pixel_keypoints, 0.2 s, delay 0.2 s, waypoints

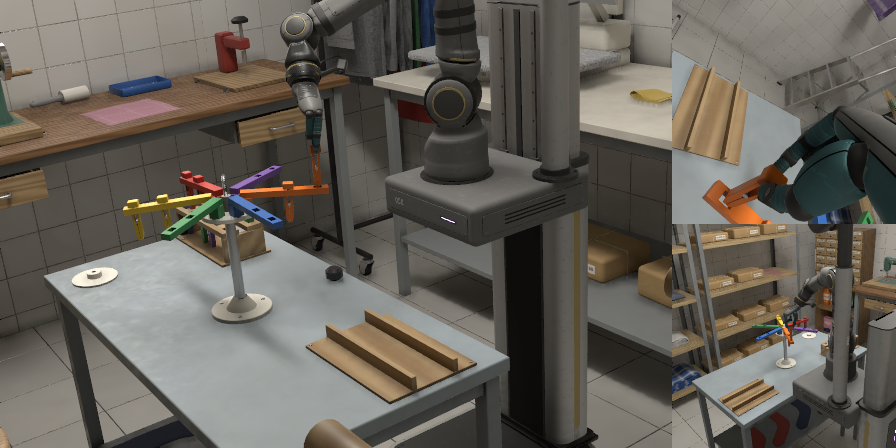R -37 -145 1700, 5 94 35, 7 34 -94, 4, tips 13 29 104, 13 53 105, 5 37 53. Base. Camera 775, -9 -93 -35

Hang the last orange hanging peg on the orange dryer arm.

R476291501479385500479389503t501509497i502490497m500500500 B500500500
